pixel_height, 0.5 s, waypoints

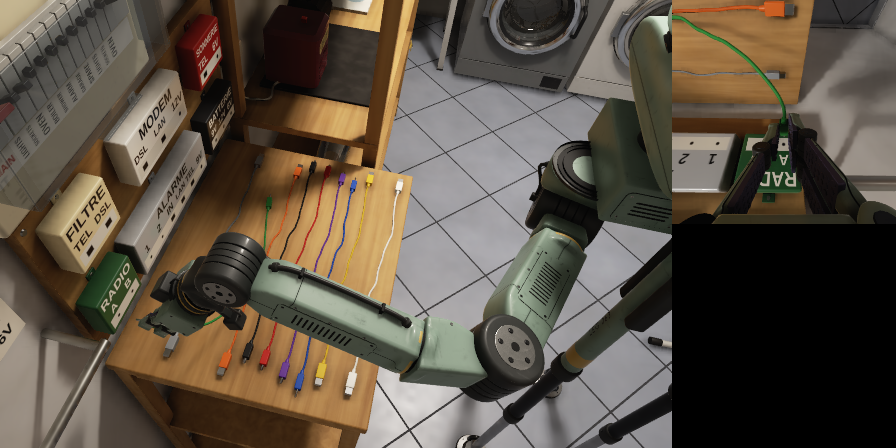R -234 713 348, -56 82 12, -21 0 -98, 11. Base. Camera 873, 5 79 61, 100 -6 0

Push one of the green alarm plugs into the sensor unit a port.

R155318160500500500490 B500500500
